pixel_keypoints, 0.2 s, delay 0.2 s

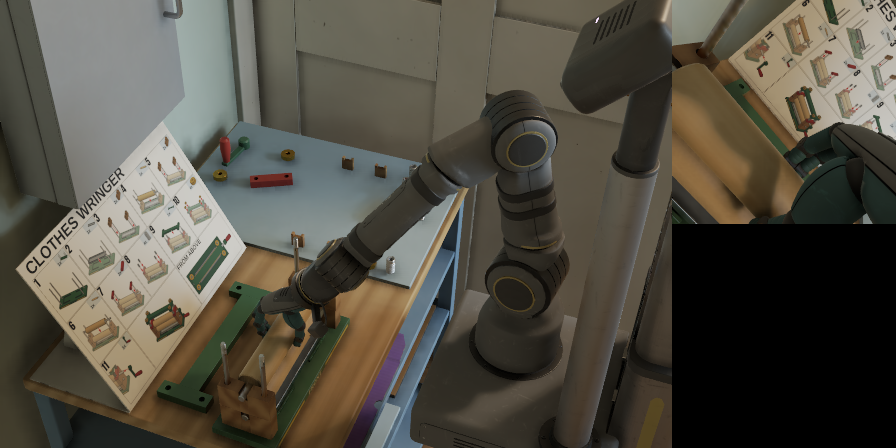R -87 178 1565, 3 73 69, -93 -24 29, 39, tips 13 13 105, 17 64 106, 3 65 106. Base. Camera 1249, -1 -76 -65

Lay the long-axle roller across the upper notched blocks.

R440526498468617494427600499t500493500i500508500m500508500 B500500500
